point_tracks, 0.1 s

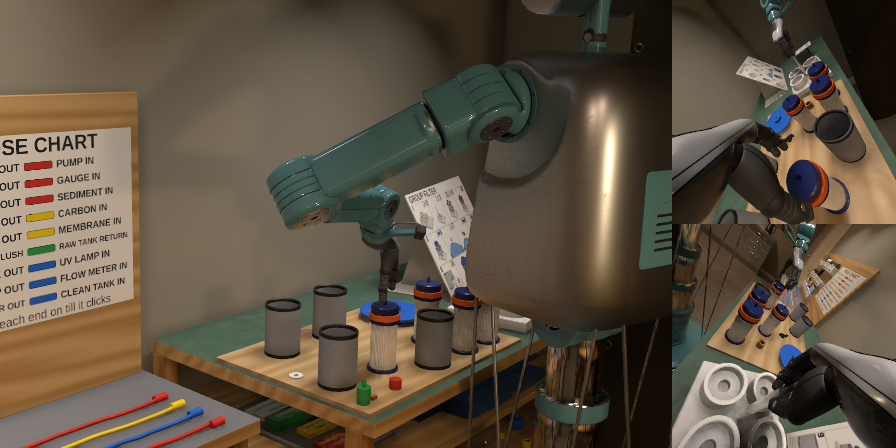R 412 63 2121, -3 98 21, -88 7 -46, 8, tips 16 35 124, 24 59 125, 6 58 124. L 99 131 1727, -3 98 20, -17 20 -97, 77, tips 15 -1 124, 24 -92 125, 6 -93 125. Base. Camera 658, 3 -98 -21
0: (507.9, 200.3, 2.096)
1: (508.7, 248.3, 2.128)
2: (499.5, 249.2, 2.115)
3: (0.016, 0.035, 0.124)
4: (0.024, 0.059, 0.125)
5: (0.006, 0.058, 0.124)
10: (387.6, 229.9, 1.703)
11: (381.9, 295.7, 1.681)
12: (387.4, 282.6, 1.774)
13: (0.015, -0.001, 0.124)
14: (0.024, -0.092, 0.125)
15: (0.006, -0.093, 0.125)
base: (0.000, 0.000, 0.000)

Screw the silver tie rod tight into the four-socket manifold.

0: (507.5, 199.8, 2.096)
1: (507.2, 248.0, 2.125)
2: (500.6, 248.6, 2.116)
3: (0.016, 0.047, 0.120)
4: (0.023, 0.054, 0.123)
5: (0.006, 0.053, 0.123)
10: (387.4, 229.8, 1.702)
11: (381.8, 295.7, 1.680)
12: (387.3, 282.5, 1.774)
14: (0.024, -0.093, 0.125)
